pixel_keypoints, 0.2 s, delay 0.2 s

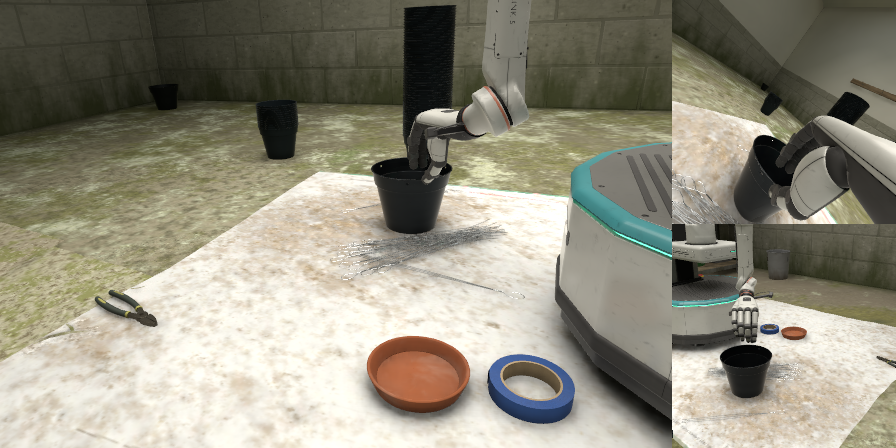R 198 -126 1101, -10 67 74, -30 -73 62, 31, tips 21 40 176, 30 93 178, 6 93 178, -18 94 172, -39 96 155. Camera 503, -5 -92 -39

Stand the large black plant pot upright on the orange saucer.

R595374521587444521578426517t500506499i500496499m500499500r500494500l500494500
